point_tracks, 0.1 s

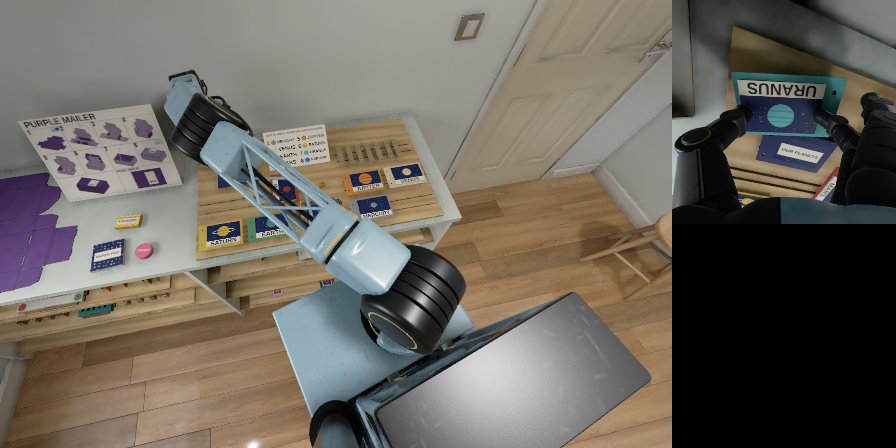R -470 -299 1159, -1 48 88, 89 -40 23, 84, tips 0 -56 176, 30 106 171, 0 52 178, -30 106 171. Camera 940, 0 -49 -87
0: (205.4, 124.2, 1.054)
1: (203.9, 152.2, 1.148)
2: (229.7, 143.3, 1.171)
3: (0.000, -0.056, 0.176)
4: (0.030, 0.106, 0.171)
5: (0.000, 0.052, 0.178)
6: (-0.030, 0.106, 0.171)

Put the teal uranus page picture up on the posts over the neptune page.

0: (210.0, 125.3, 1.032)
1: (211.5, 155.2, 1.122)
2: (231.2, 143.4, 1.152)
3: (0.000, -0.052, 0.176)
4: (0.030, 0.105, 0.171)
5: (0.000, 0.049, 0.178)
6: (-0.030, 0.105, 0.171)
